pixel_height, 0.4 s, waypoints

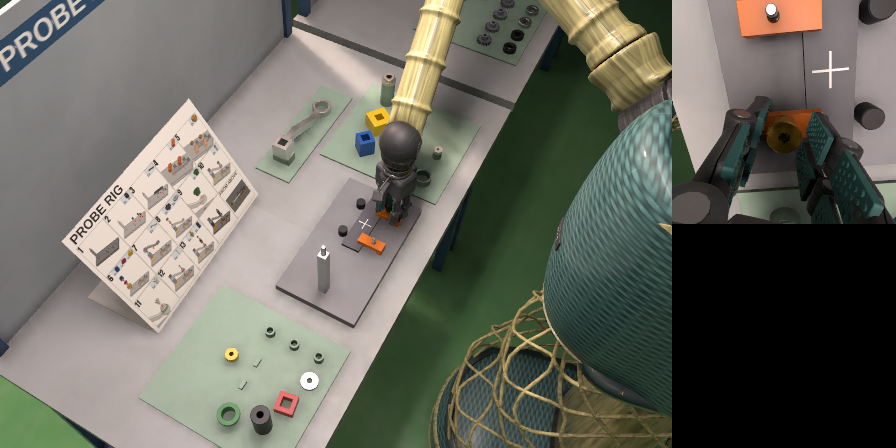R 143 1222 865, 1 100 0, -63 1 78, 35. Base. Camera 1281, 1 83 56, 100 -1 0

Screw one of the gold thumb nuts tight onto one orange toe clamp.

R391207060500492500500 B500500500
